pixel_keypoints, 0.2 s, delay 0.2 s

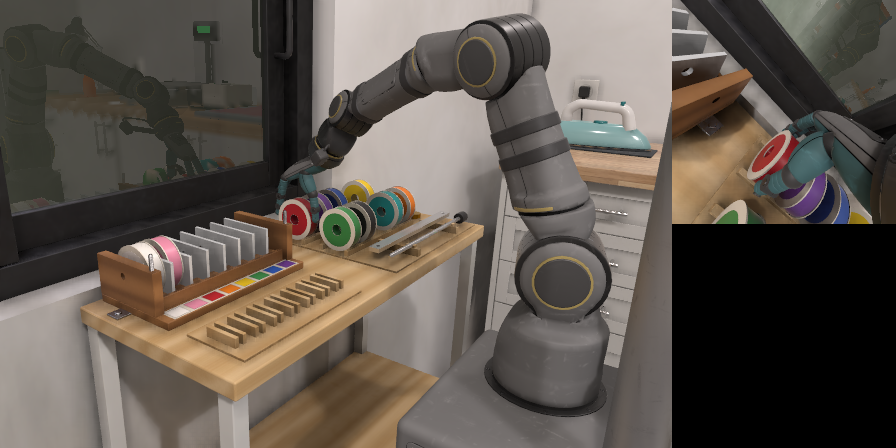R -70 -21 1012, -2 95 30, -81 -19 55, 71, tips 13 -2 105, 17 83 106, 3 82 105. Base. Camera 322, 2 -95 -30

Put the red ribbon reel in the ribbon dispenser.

R461368494477471499446461490t500516501i500494502m500493500 B500500500
